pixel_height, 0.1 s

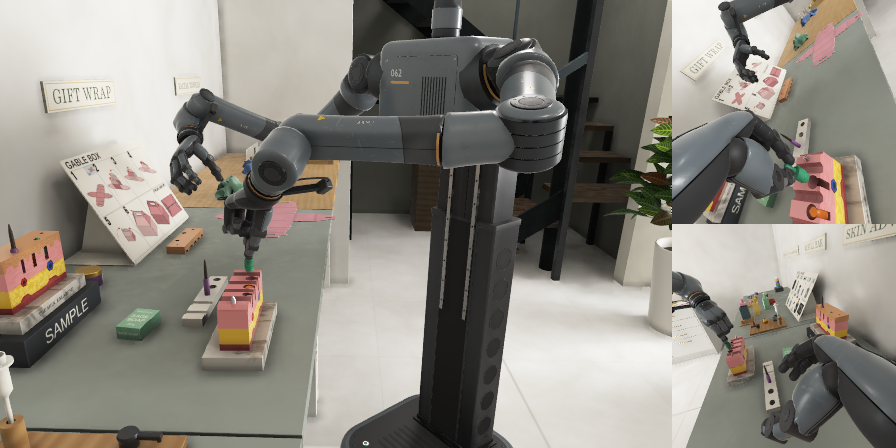R -310 248 1131, 62 69 -37, -51 0 -86, 61, tips 17 8 124, 27 85 125, 6 85 125, -16 86 121. L -157 305 810, -18 98 3, 53 12 -84, 0, tips 16 -38 123, 24 -57 124, 6 -44 68, -13 -41 61. Base. Camera 471, 0 30 95, 100 -1 0

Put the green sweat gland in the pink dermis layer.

R206178224500500500499t500500500i500500500m500501500r500500500 L247247166500500500500t501495499i500505499m500500501r500500500 B500500500
